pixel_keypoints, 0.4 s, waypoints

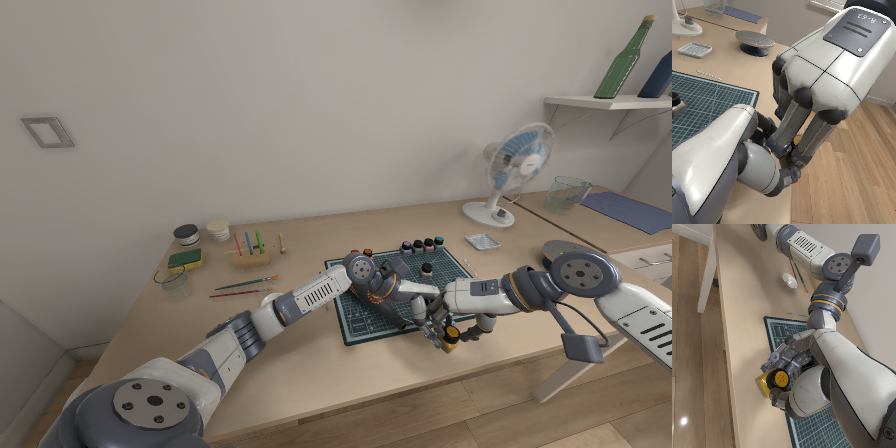R 225 207 430, 0 82 57, -90 -25 36, 24, tips 15 27 124, 24 67 125, 6 67 125, -10 42 56, -22 42 51. L 219 226 457, 41 89 -20, -84 29 -45, 17, tips 17 -24 124, 16 -67 125, 7 -45 62, -10 -43 56, -22 -42 51. Camera 543, 0 -83 -56

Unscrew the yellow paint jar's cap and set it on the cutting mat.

R636599499621656526608662473t501518494i499491497m500490496r500500500l500500500 L577581501602667508609659493t505460483i505535484m500500500r500500500l501501501
